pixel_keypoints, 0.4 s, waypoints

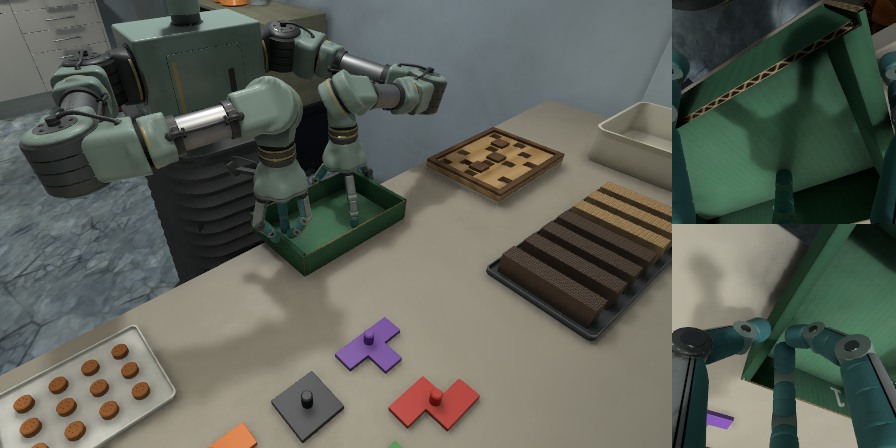R -93 13 771, 1 79 61, 76 -40 51, 10, tips 0 -20 145, 8 5 145, -8 5 145. L 23 -52 936, 5 81 58, 76 -41 51, 142, tips 0 82 147, 72 -41 147, -70 -40 147. Base. Camera 1364, -1 -79 -61

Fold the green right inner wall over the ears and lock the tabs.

R435424480428520472455500492t500493502i516508501m485509501 L509401510533452511482491516t500492503i498501501m516506505 B500500500
